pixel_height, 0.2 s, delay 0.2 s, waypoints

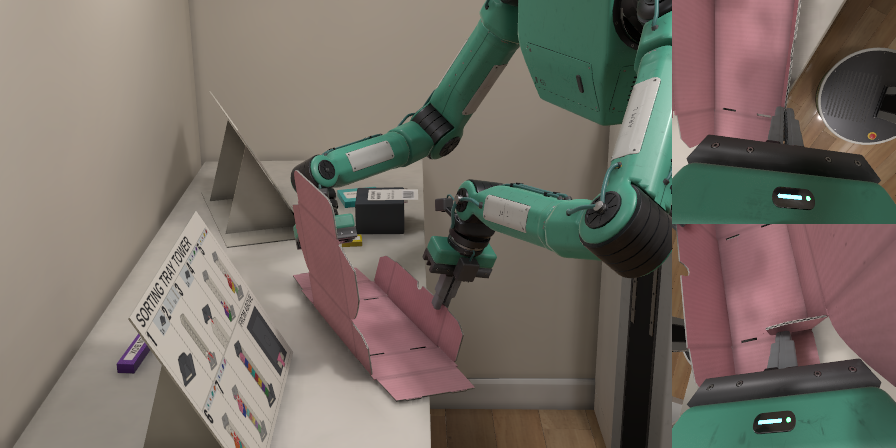R -27 760 1812, 17 83 -54, -96 0 -29, 0. L 159 739 1652, -31 93 20, 92 25 30, 3. Base. Camera 812, -1 34 94, 100 3 0

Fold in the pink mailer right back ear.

R331297037506506512501 L439303068499502499497 B500500500
